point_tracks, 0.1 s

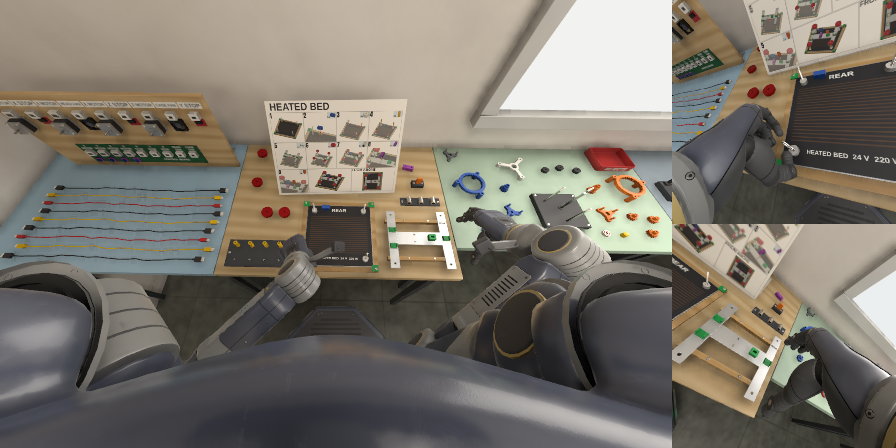R 341 39 579, 0 46 89, 0 -89 46, 96, tips 15 -12 123, 21 106 124, 4 106 125, -13 107 122, -28 104 102. L -83 92 674, 17 38 91, 49 77 -41, 15, tips 17 -26 106, 17 -68 108, 6 -43 75, -10 -40 66, -21 -39 60. Base. Head 0 63. Camera 684, 0 -45 -89
0: (496.7, 215.4, 0.472)
1: (473.3, 259.7, 0.552)
2: (461.1, 218.3, 0.605)
3: (0.015, -0.012, 0.123)
4: (0.021, 0.106, 0.124)
5: (0.004, 0.106, 0.125)
6: (-0.013, 0.107, 0.122)
7: (-0.028, 0.104, 0.102)
10: (294.2, 241.4, 0.565)
11: (310.1, 258.2, 0.667)
12: (305.0, 248.7, 0.681)
13: (0.017, -0.026, 0.106)
14: (0.017, -0.068, 0.108)
15: (0.006, -0.043, 0.075)
16: (-0.010, -0.040, 0.066)
17: (-0.021, -0.039, 0.060)
base: (0.000, 0.000, 0.000)
head: (-0.001, 1.098)

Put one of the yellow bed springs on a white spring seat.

10: (287.4, 232.5, 0.528)
11: (302.3, 253.1, 0.630)
12: (296.4, 243.4, 0.643)
13: (0.017, -0.025, 0.106)
14: (0.017, -0.068, 0.107)
15: (0.006, -0.043, 0.074)
17: (-0.021, -0.039, 0.059)
head: (0.000, 1.096)
